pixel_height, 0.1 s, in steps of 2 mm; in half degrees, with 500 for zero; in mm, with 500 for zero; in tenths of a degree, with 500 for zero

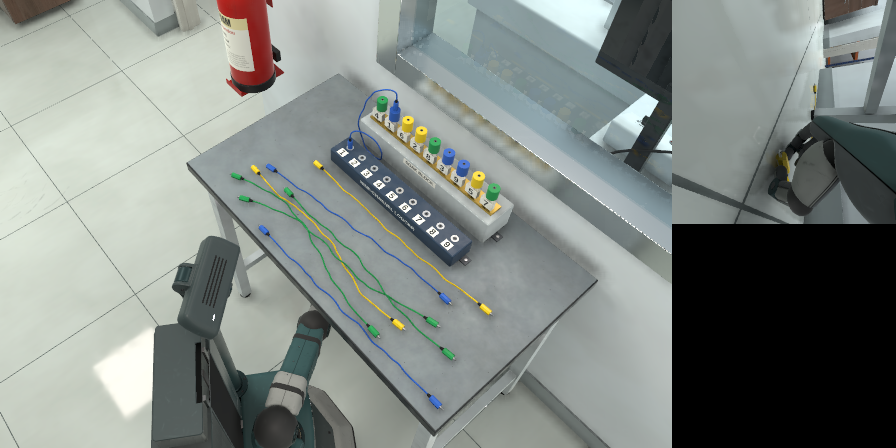R 32 2124 1129, 56 79 25, -40 0 91, 2, tips 18 34 106, 18 59 108, 7 44 66. Base. Camera 2125, -1 82 57, 100 1 0

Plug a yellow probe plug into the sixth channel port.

R350290011500501500498t501504498i501495498m500500498 B500500500
